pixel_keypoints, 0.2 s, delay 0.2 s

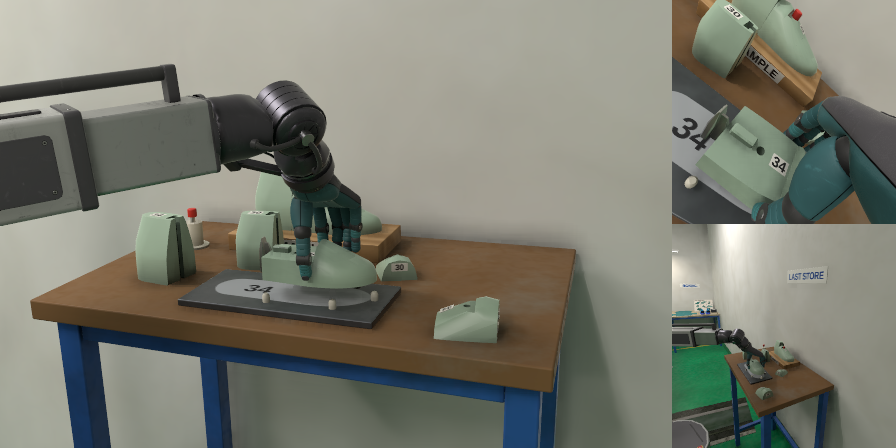R -24 47 975, 2 97 24, 35 -23 91, 66, tips 15 5 123, 21 85 123, 4 87 122, -12 85 120, -28 80 107. Base. Camera 360, -3 -97 -26

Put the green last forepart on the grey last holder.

R474442513467582519487559504t500531494i500475497m500492499r500496500l500501500 B500500500
